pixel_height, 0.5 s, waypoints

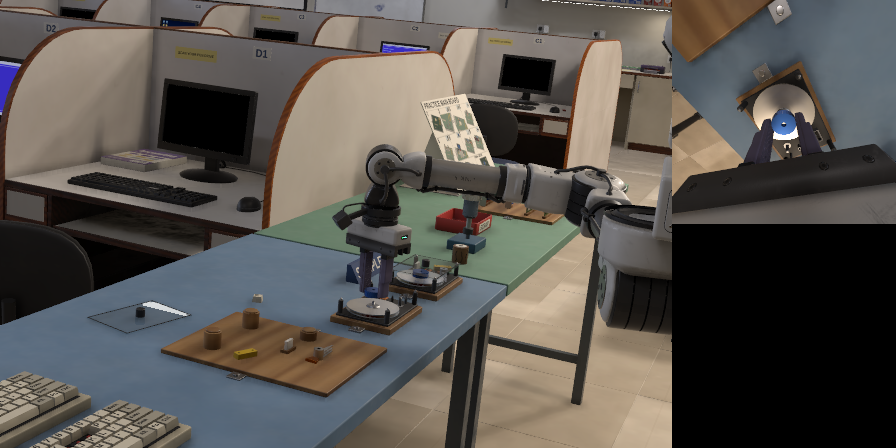R 111 516 1698, 1 100 1, -75 0 66, 31. Camera 578, 2 23 97, 100 -8 0

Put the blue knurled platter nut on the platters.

R373292051499500500495
